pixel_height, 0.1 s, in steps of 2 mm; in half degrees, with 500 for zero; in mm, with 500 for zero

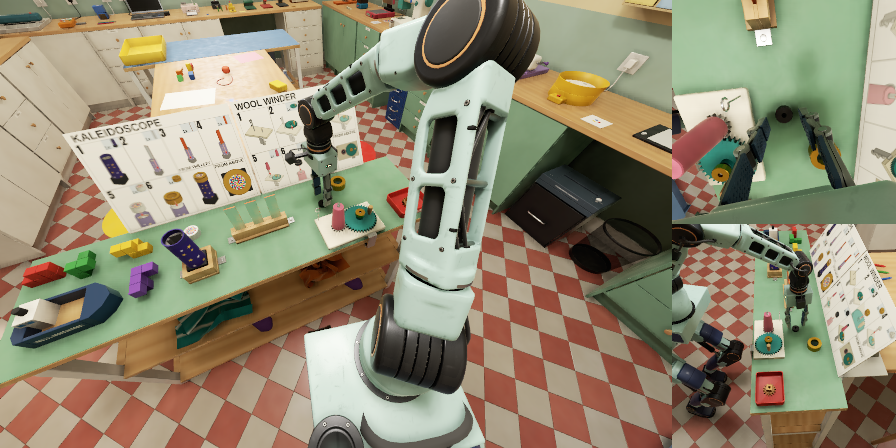R -46 538 528, -1 100 0, -55 -1 84, 50. Camera 1353, 0 80 60, 100 0 0

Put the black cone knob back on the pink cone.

R322195404500500500500
